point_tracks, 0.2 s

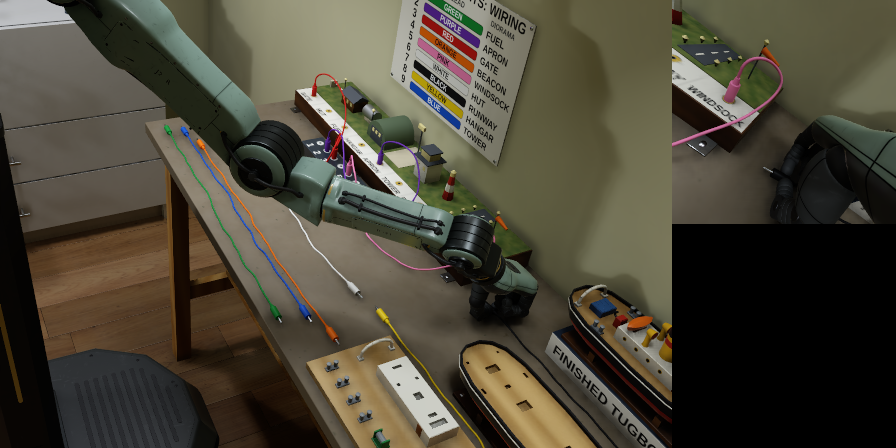R 286 167 1355, -8 78 62, 88 -23 41, 0, tips 22 43 127, 26 67 129, 8 52 85, -13 48 76. Base. Camera 916, 10 -79 -60
0: (505.7, 265.2, 1.281)
1: (486.8, 315.6, 1.351)
2: (495.5, 312.5, 1.359)
3: (0.022, 0.043, 0.127)
4: (0.026, 0.067, 0.129)
5: (0.008, 0.052, 0.085)
6: (-0.013, 0.048, 0.076)
base: (0.000, 0.000, 0.000)

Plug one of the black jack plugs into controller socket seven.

0: (506.8, 261.9, 1.277)
1: (487.7, 312.7, 1.347)
2: (496.5, 309.6, 1.355)
3: (0.024, 0.059, 0.120)
4: (0.028, 0.052, 0.121)
5: (0.008, 0.052, 0.081)
6: (-0.013, 0.048, 0.073)
